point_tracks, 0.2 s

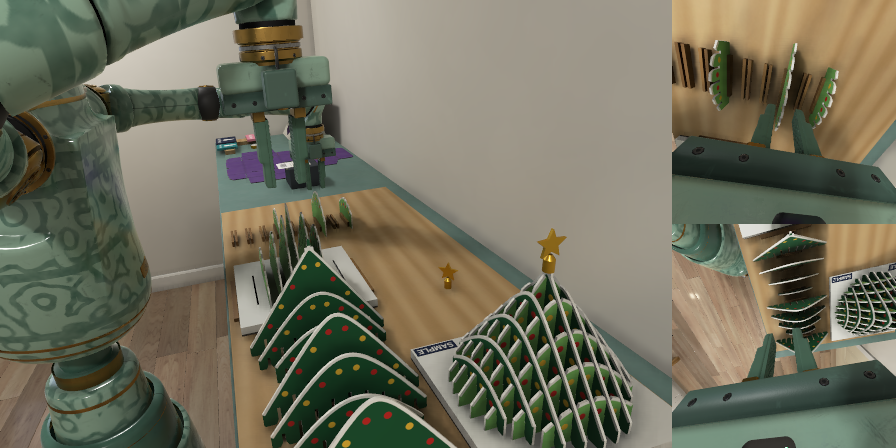R -58 -57 507, 7 92 38, 96 -17 24, 24. L -53 -105 1177, 8 92 37, 96 -16 21, 24. Base. Camera 472, -8 -92 -38
0: (270.5, 59.9, 0.461)
1: (264.7, 175.4, 0.501)
2: (302.8, 169.8, 0.512)
10: (310.2, 137.6, 1.132)
11: (322.9, 181.9, 1.182)
12: (306.4, 184.3, 1.172)
base: (0.000, 0.000, 0.000)

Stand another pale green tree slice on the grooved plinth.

10: (310.2, 138.8, 1.133)
11: (322.9, 183.0, 1.183)
12: (306.4, 185.5, 1.173)
